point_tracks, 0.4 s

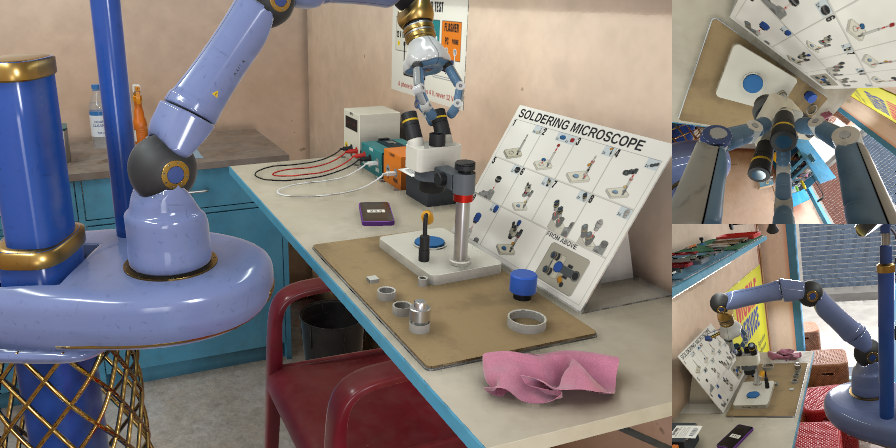R 194 -209 1337, 20 97 -16, 35 -22 -91, 32, tips 0 -25 147, 20 11 146, -21 12 147. Base. Camera 507, -1 -95 -32
0: (423.6, 54.1, 1.356)
1: (430.9, 117.7, 1.361)
2: (444.1, 107.8, 1.314)
3: (0.000, -0.025, 0.147)
4: (0.020, 0.011, 0.146)
5: (-0.021, 0.012, 0.147)
base: (0.000, 0.000, 0.000)

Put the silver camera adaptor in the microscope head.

0: (423.2, 52.5, 1.357)
1: (429.6, 116.8, 1.365)
2: (444.6, 105.4, 1.311)
3: (0.000, -0.027, 0.146)
4: (0.024, 0.014, 0.146)
5: (-0.024, 0.013, 0.146)
